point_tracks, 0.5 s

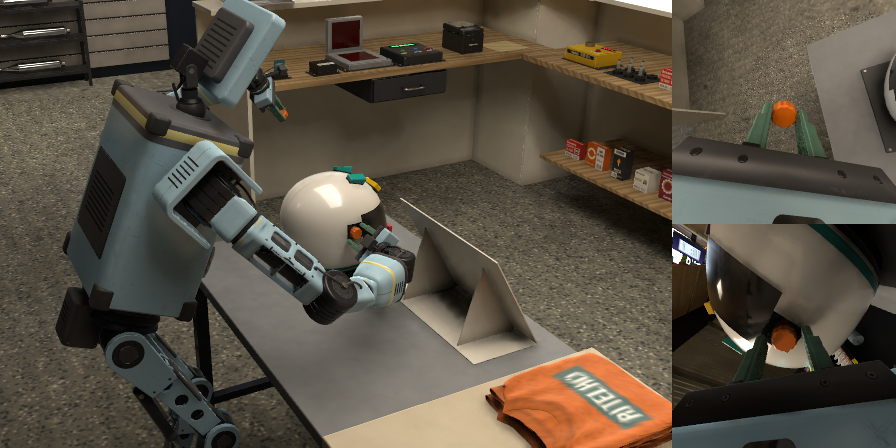R 60 30 2265, -49 -37 79, -61 79 -1, 45. L -169 -340 2570, 45 54 70, 5 77 -63, 30. Base. Camera 1139, 0 -91 -42
0: (380.9, 251.7, 2.171)
1: (364.7, 224.6, 2.266)
2: (349.9, 243.6, 2.265)
10: (259.8, 86.5, 2.486)
11: (280.1, 117.9, 2.554)
12: (279.9, 106.7, 2.586)
base: (0.000, 0.000, 0.000)

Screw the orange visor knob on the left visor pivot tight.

0: (380.8, 251.7, 2.170)
1: (361.2, 228.4, 2.265)
2: (353.4, 239.7, 2.266)
10: (259.8, 86.5, 2.486)
11: (280.1, 116.4, 2.558)
12: (280.0, 108.1, 2.582)
